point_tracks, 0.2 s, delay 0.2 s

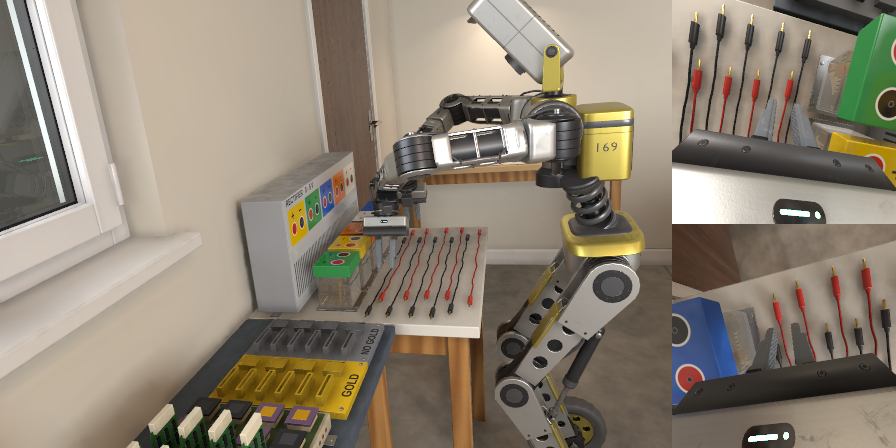R 250 -27 1742, 23 73 64, 95 -2 -31, 22. L 127 102 1358, -2 99 -13, -95 2 31, 22. Base. Camera 579, -11 -95 -29
0: (406.3, 186.4, 1.665)
1: (405.2, 215.0, 1.749)
2: (417.9, 214.6, 1.736)
10: (385.2, 216.4, 1.373)
11: (376.9, 263.0, 1.364)
12: (393.1, 263.0, 1.351)
base: (0.000, 0.000, 0.000)

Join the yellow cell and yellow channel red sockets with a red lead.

0: (405.1, 189.3, 1.670)
1: (403.9, 217.7, 1.753)
2: (416.4, 217.4, 1.741)
10: (383.7, 219.7, 1.380)
11: (375.3, 266.1, 1.371)
12: (391.4, 266.2, 1.359)
